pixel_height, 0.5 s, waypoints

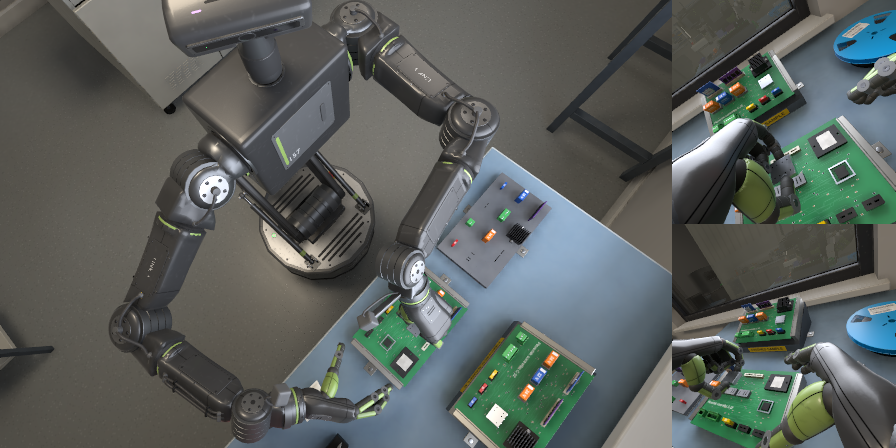R 10 738 -85, 55 53 65, 76 -1 -65, 96, tips 15 -12 123, 21 106 124, 4 106 125, -13 107 122, -28 104 102. L 120 762 -6, -9 99 -9, -74 -1 67, 12, tips 18 -28 106, 18 -65 108, 7 -45 64, -10 -42 58, -22 -41 52. Base. Camera 842, -6 96 28, 100 6 0

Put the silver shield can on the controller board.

R362368104 L387343040500500500488t500498499i501505498m500500500r500501501l500500500 B500500500
